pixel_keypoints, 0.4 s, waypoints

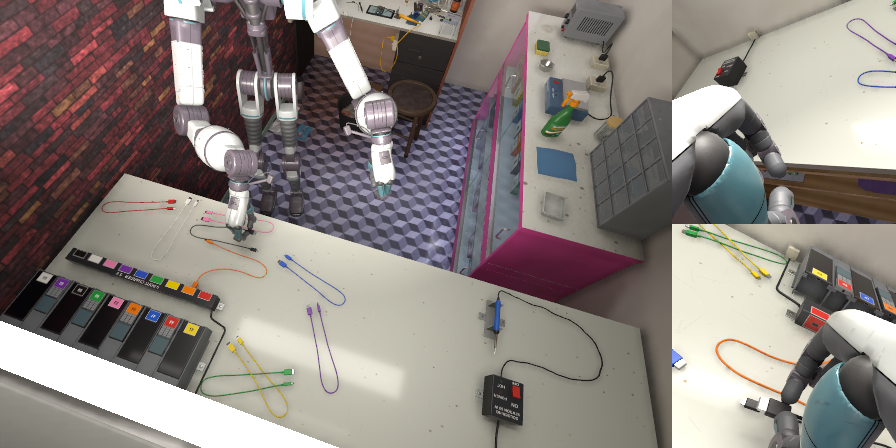R -308 27 1159, 6 54 84, -38 79 -49, 2, tips 24 41 133, 27 72 135, 9 56 78. L 135 -113 1115, -4 50 86, -31 -83 47, 2, tips 24 -42 133, 27 -75 135, 9 -54 93. Base. Camera 1102, 5 -50 -86

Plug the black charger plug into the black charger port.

R381422397396470381393473385t501512495i502489494m500499501 L544414501537443503540454499t500500500i499500499m500500501 B500500500
